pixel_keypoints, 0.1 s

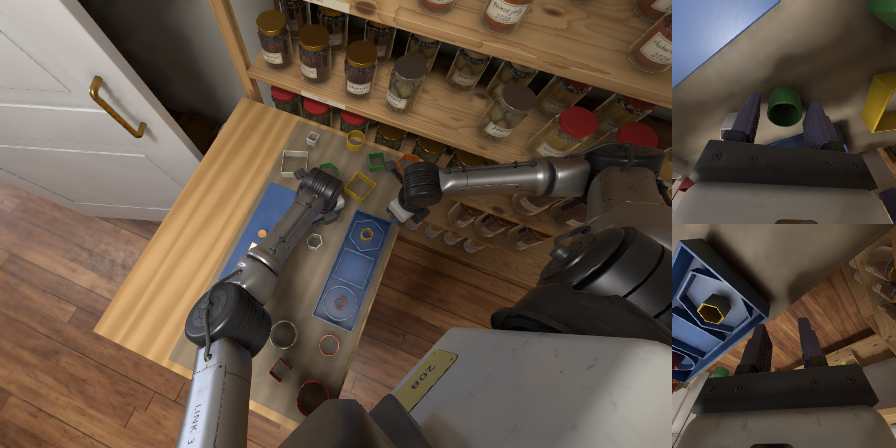R 174 -25 748, 0 31 95, 79 -58 19, 35. L -31 -24 801, 0 32 95, 89 -43 15, 54. Base. Camera 795, 0 -32 -95

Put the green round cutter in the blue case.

R577457500557493500573476500 L486460499495480496481490502
